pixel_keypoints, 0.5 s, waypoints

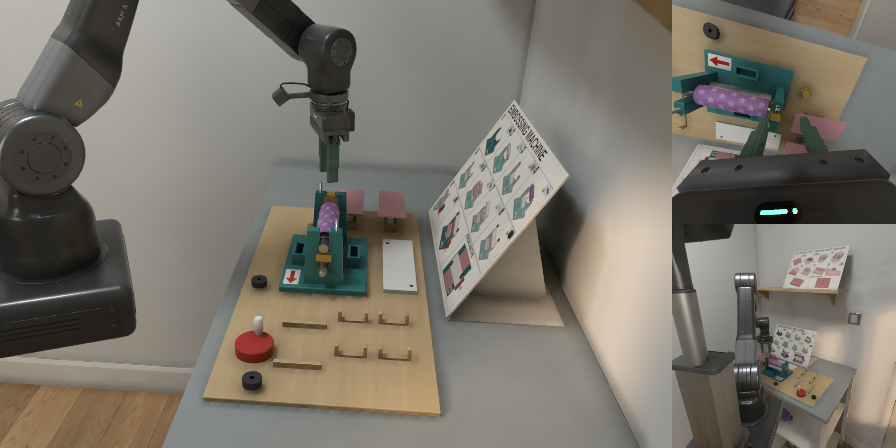R -14 -100 1207, -1 90 44, -25 -43 87, 46. Base. Camera 600, 3 -90 -44

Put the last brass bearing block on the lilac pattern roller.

R490323510499422515479407506 B500500500
